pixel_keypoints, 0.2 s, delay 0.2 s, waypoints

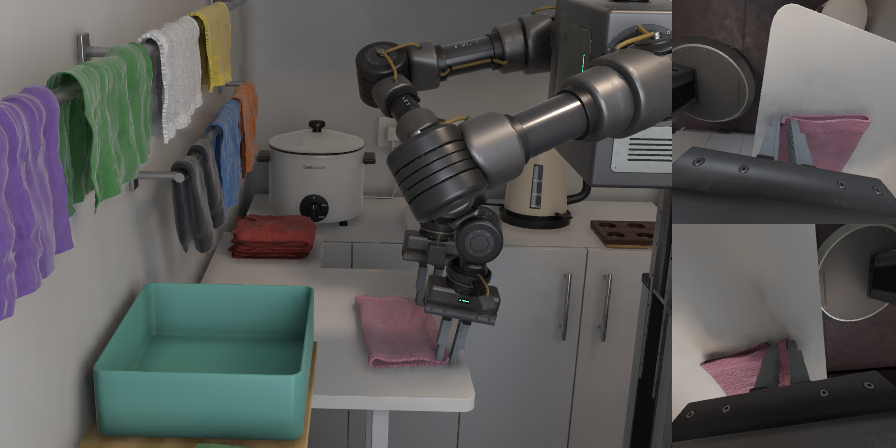R 165 137 1678, -14 96 23, 99 14 2, 13. L 177 206 1457, -19 91 36, -98 -19 -3, 12. Base. Camera 645, 1 -95 -30

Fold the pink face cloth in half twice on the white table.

R596518501578610500593613500 L623591500597688500613692500 B500500500
